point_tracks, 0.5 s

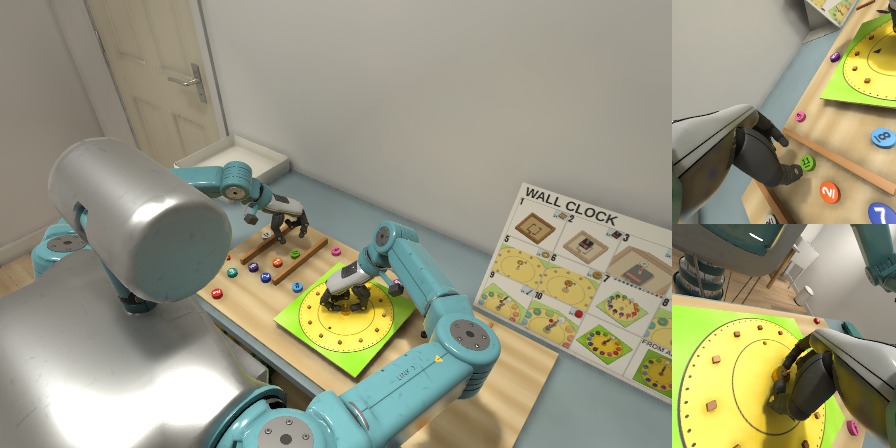R 21 192 975, 5 78 63, -100 -1 9, 10, tips 17 29 107, 19 63 108, 7 45 62. L -112 32 1120, 5 78 63, -90 30 -31, 21, tips 15 -22 124, 15 -72 126, 6 -44 74. Base. Camera 801, -4 -78 -62
0: (342.3, 271.2, 0.900)
1: (351.2, 309.4, 0.974)
2: (337.9, 309.1, 0.977)
3: (0.017, 0.029, 0.107)
4: (0.019, 0.063, 0.108)
5: (0.007, 0.045, 0.062)
10: (285.7, 197.4, 1.044)
11: (283.7, 238.1, 1.113)
12: (298.5, 233.1, 1.126)
13: (0.015, -0.022, 0.124)
14: (0.015, -0.072, 0.126)
15: (0.006, -0.044, 0.074)
base: (0.000, 0.000, 0.000)

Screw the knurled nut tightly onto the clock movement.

0: (344.2, 271.9, 0.899)
1: (348.4, 312.9, 0.968)
2: (343.5, 307.1, 0.981)
3: (0.019, 0.040, 0.102)
4: (0.021, 0.050, 0.100)
10: (285.7, 197.4, 1.045)
11: (283.6, 238.1, 1.114)
12: (298.5, 233.1, 1.126)
13: (0.015, -0.021, 0.124)
14: (0.015, -0.072, 0.125)
15: (0.006, -0.044, 0.075)
